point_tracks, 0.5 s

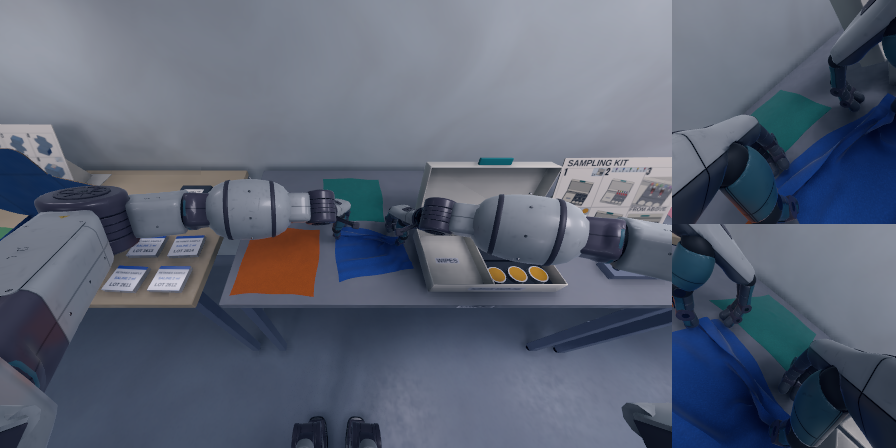R 212 38 809, 0 63 77, -22 -75 62, 40, tips 21 28 153, 30 88 154, 6 88 154. L 15 17 821, 1 63 78, -30 74 -60, 40, tips 21 -28 153, 30 -88 154, 6 -88 154. Base. Head 0 50. Camera 671, 0 -64 -77
0: (401.5, 211.2, 0.716)
1: (397.0, 240.4, 0.790)
2: (390.6, 227.2, 0.827)
3: (0.021, 0.028, 0.153)
4: (0.030, 0.088, 0.154)
5: (0.006, 0.088, 0.154)
10: (339.4, 205.0, 0.728)
11: (336.7, 234.0, 0.803)
12: (341.5, 221.6, 0.839)
13: (0.021, -0.028, 0.153)
14: (0.030, -0.088, 0.154)
15: (0.006, -0.088, 0.154)
base: (0.000, 0.000, 0.000)
head: (0.000, 0.873)

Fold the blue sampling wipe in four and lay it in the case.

0: (406.5, 211.2, 0.671)
1: (401.1, 242.1, 0.746)
2: (394.3, 228.1, 0.783)
5: (0.006, 0.089, 0.154)
10: (339.9, 207.8, 0.676)
11: (336.9, 238.6, 0.751)
12: (342.0, 225.1, 0.787)
13: (0.022, -0.028, 0.153)
14: (0.030, -0.089, 0.155)
15: (0.006, -0.089, 0.154)
head: (-0.002, 0.873)
